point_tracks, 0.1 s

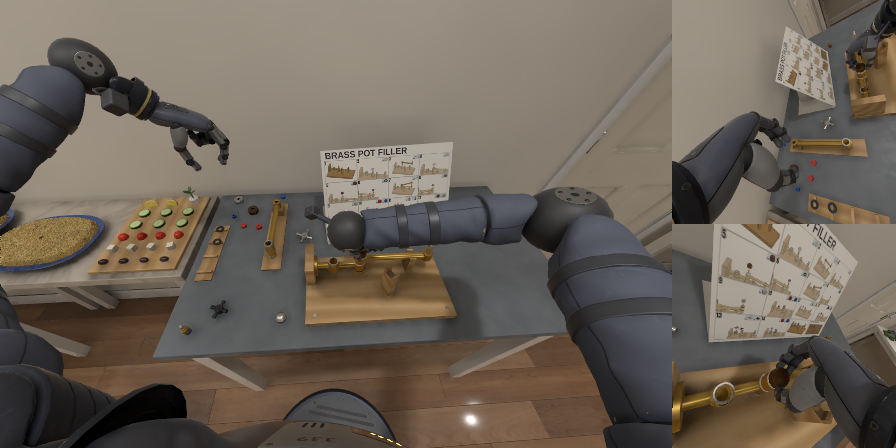R 70 76 604, 0 68 74, 58 -60 55, 22, tips 11 29 123, 24 67 125, 6 64 124, -10 43 56, -22 42 51. L -297 -147 525, 0 68 74, -81 43 -40, 39, tips 15 -19 124, 24 -74 125, 6 -74 125, -10 -40 66, -21 -39 60. Base. Camera 608, 0 -68 -73
0: (365.1, 220.6, 0.516)
1: (356.7, 256.3, 0.593)
2: (364.7, 245.9, 0.616)
3: (0.011, 0.029, 0.123)
4: (0.024, 0.067, 0.125)
5: (0.006, 0.064, 0.124)
6: (-0.010, 0.043, 0.056)
7: (-0.022, 0.042, 0.051)
10: (182.9, 106.1, 0.437)
11: (195.0, 164.6, 0.514)
12: (221.3, 156.5, 0.537)
13: (0.015, -0.019, 0.124)
14: (0.024, -0.074, 0.125)
15: (0.006, -0.074, 0.125)
16: (-0.010, -0.040, 0.066)
17: (-0.021, -0.039, 0.060)
base: (0.000, 0.000, 0.000)

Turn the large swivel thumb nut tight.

0: (364.1, 220.2, 0.517)
1: (357.0, 254.3, 0.597)
2: (362.5, 247.2, 0.613)
3: (0.011, 0.028, 0.123)
4: (0.024, 0.068, 0.125)
5: (0.006, 0.065, 0.124)
6: (-0.010, 0.043, 0.055)
7: (-0.021, 0.041, 0.051)
10: (182.8, 106.3, 0.438)
11: (194.8, 164.6, 0.514)
12: (221.2, 156.6, 0.538)
